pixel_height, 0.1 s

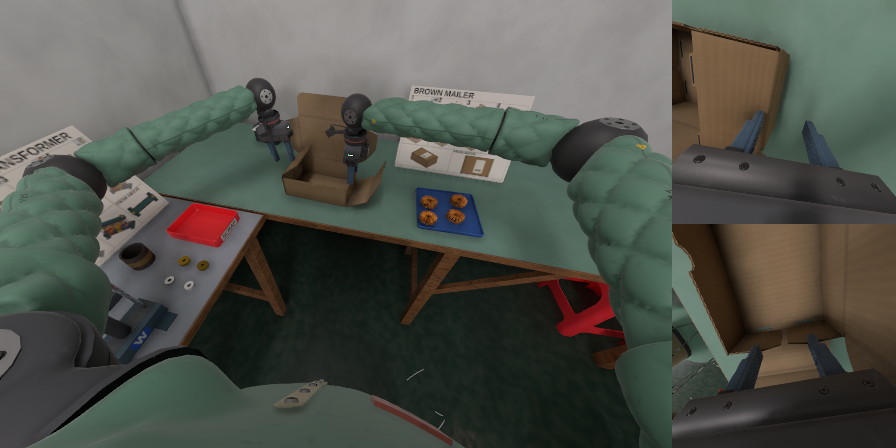R 58 464 643, 0 100 0, 25 0 97, 63. L -188 449 727, 18 98 -6, -94 19 29, 54. Base. Camera 551, 0 75 67, 100 0 0

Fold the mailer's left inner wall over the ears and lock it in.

R351175081500500500501 L292160094499500499501 B500500500
